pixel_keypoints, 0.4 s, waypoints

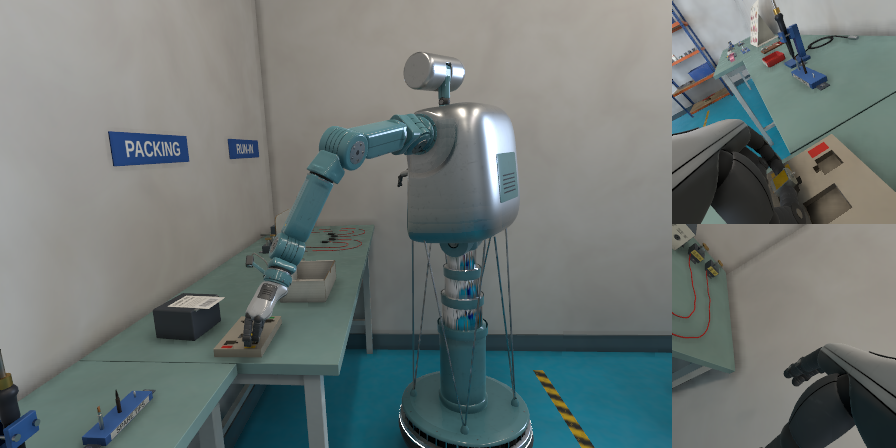R 364 -179 2048, 13 80 59, -63 -39 67, 96, tips 15 -12 123, 21 106 124, 4 106 125. L -185 263 897, -22 95 21, 12 -19 97, 5, tips 18 -32 106, 18 -61 108, 7 -45 62. Base. Camera 421, -6 -98 -17

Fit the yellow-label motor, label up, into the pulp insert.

R570414500 L427605500418676497415681504t500496497i501507498m500500500 B500500500
